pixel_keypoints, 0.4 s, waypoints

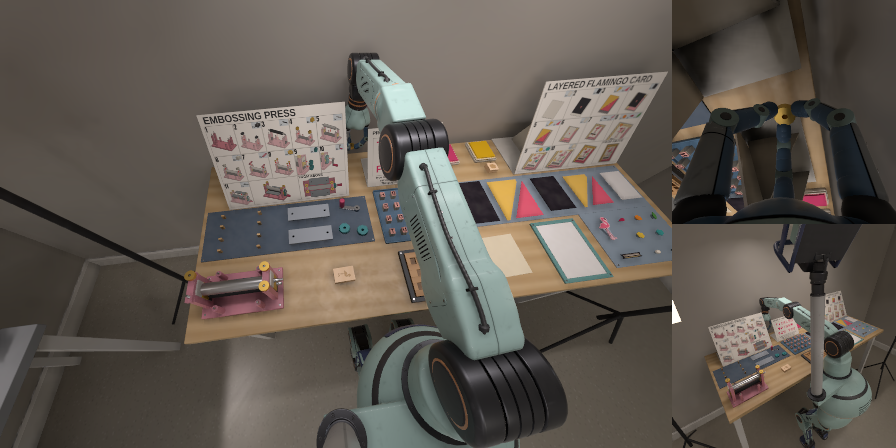R 55 -286 844, -7 52 85, 62 -65 45, 18, tips 0 -17 145, 16 9 146, -15 8 145. Base. Camera 694, 0 -48 -88

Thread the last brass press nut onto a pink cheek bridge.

R523319455515370465519364458t500510496i485491492m514493493
